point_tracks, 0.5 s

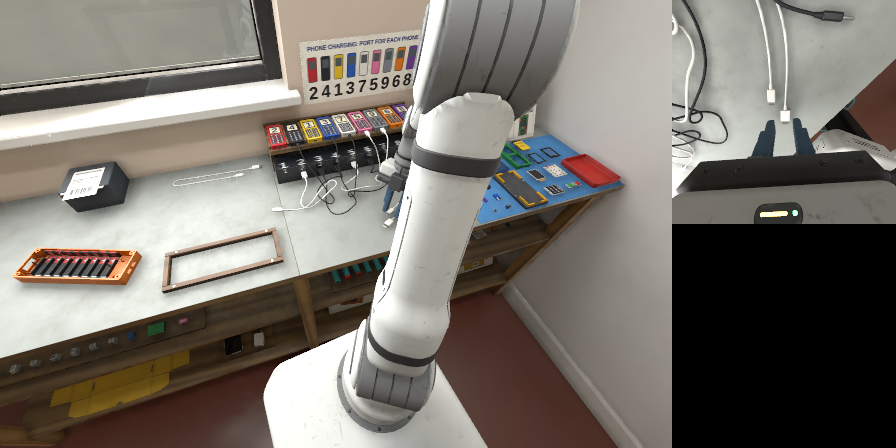R 147 -38 713, -15 78 61, 80 46 -39, 25. Base. Camera 572, 0 -64 -77
0: (405.5, 167.2, 0.640)
1: (383.8, 204.9, 0.722)
2: (398.9, 212.4, 0.705)
base: (0.000, 0.000, 0.000)

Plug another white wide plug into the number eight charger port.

0: (405.3, 172.1, 0.649)
1: (383.6, 208.1, 0.732)
2: (397.9, 216.3, 0.714)
